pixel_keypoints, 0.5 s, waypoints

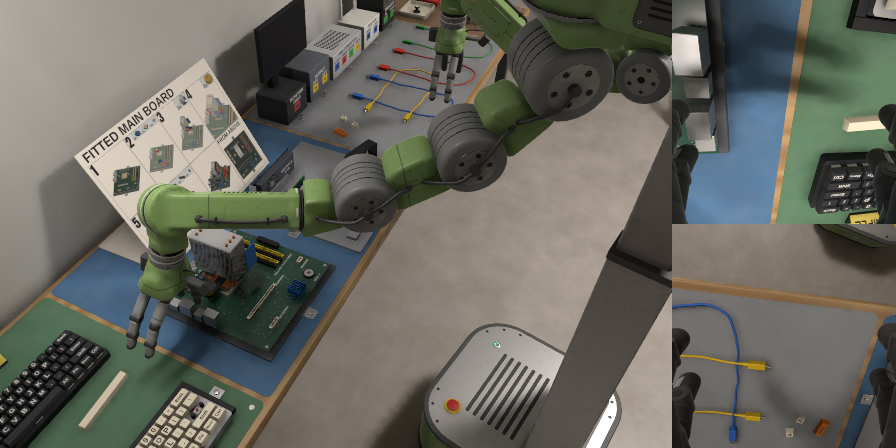R 276 -358 1485, 2 72 69, -32 66 -68, 126, tips 18 -74 147, 18 74 147, -18 74 147, -18 -74 147. L -308 173 1075, -18 78 60, -38 51 -77, 126, tips 19 74 146, 18 -74 147, -18 -74 146, -18 73 147. Base. Camera 930, -2 -72 -69

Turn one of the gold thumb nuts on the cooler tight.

R614219500615265500602308500 L344557516t500501500i500500499m500500500 B500500500
